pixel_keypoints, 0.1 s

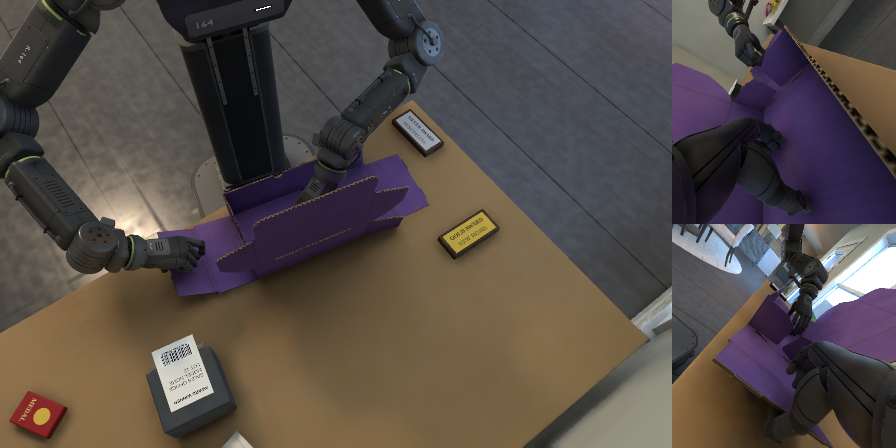R -298 77 1087, 21 47 86, 92 -39 -2, 26, tips 13 13 91, 13 66 92, 5 36 63, -8 34 56, -18 32 50. L -45 -11 1165, 13 61 79, 73 -59 34, 69, tips 13 1 104, 18 -80 105, 3 -81 105, -11 -81 102, -23 -82 89. Base. Camera 1038, 1 -47 -88

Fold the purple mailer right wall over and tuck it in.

R326505483350550486367538484t500500500i500500500m500500500r500501500l500500500 L470440508492478505467508510t503497501i502504501m500500500r500500500l500500500 B500500500
